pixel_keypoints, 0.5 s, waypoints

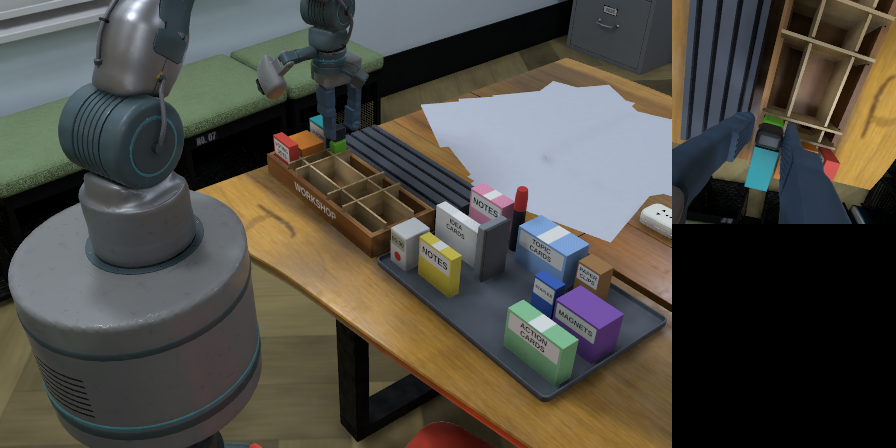R -7 -183 1448, 3 81 58, -83 34 -43, 36. Base. Camera 1556, -3 -81 -58

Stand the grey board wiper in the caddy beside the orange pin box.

R503263469517344471493356470 B500500500
